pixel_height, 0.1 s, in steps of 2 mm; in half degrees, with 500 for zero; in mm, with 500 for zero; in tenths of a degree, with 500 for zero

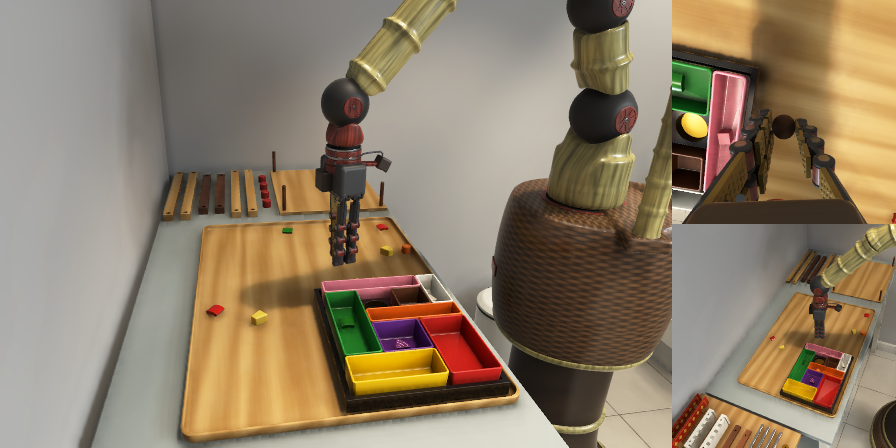R 19 436 892, 0 100 0, -43 0 90, 26. Base. Camera 1379, 1 39 92, 100 -3 0

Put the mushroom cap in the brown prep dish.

R360248482500500500499 B500500500
